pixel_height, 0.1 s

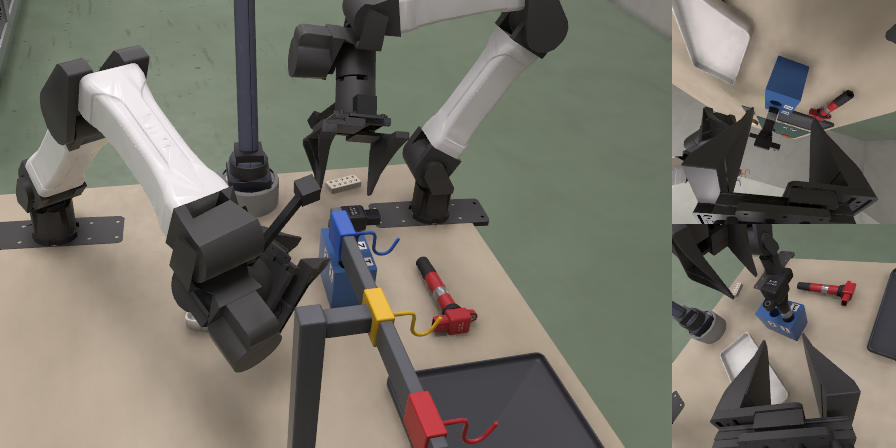R 7 545 679, 49 54 68, 76 12 -64, 46. L 55 566 862, 4 75 -66, 96 14 22, 75. Camera 685, 4 59 80, 100 -7 0

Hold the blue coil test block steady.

R308251140 L339188114496508491500
